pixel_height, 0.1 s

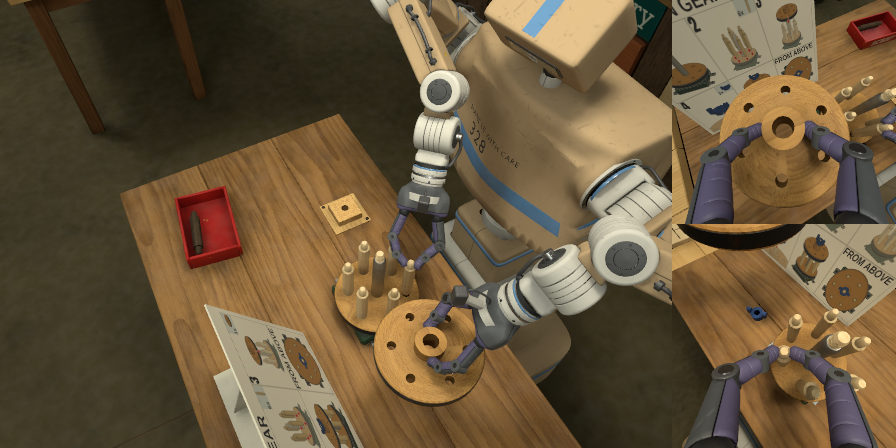R 121 871 538, -17 77 -62, -97 0 26, 9, tips 0 -13 145, 0 13 146. L 131 791 344, -61 79 0, -1 0 100, 41, tips 0 29 145, 0 -29 146. Base. Camera 1044, -2 81 58, 100 2 0

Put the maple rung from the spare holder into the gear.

R410261167500500500491t500509496i500487495 L433341254500500500485t500472490i500540482
